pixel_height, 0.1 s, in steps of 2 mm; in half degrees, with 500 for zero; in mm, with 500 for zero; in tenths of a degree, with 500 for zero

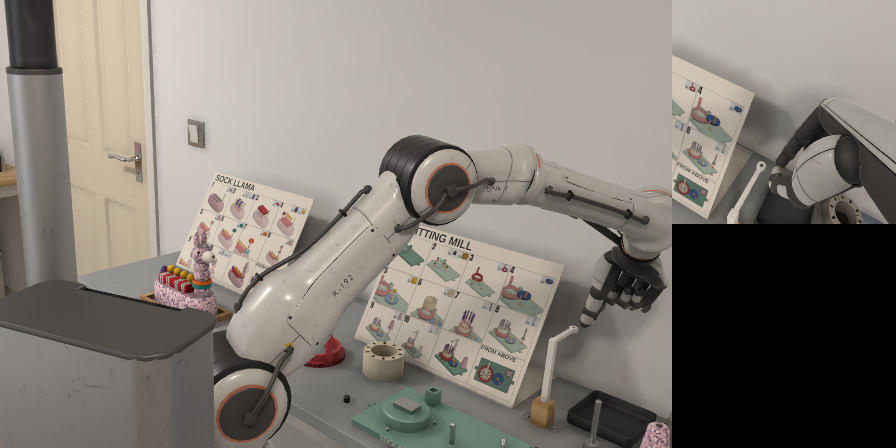R 493 518 1206, -26 94 21, 62 0 78, 2, tips 22 49 177, 22 83 179, 9 62 98, -14 58 87, -30 57 79. Base. Camera 1552, 1 29 96, 100 -3 0

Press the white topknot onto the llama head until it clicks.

R565301524497496497498t500504499i501495498m500500500r500500500l501500500 B500500500
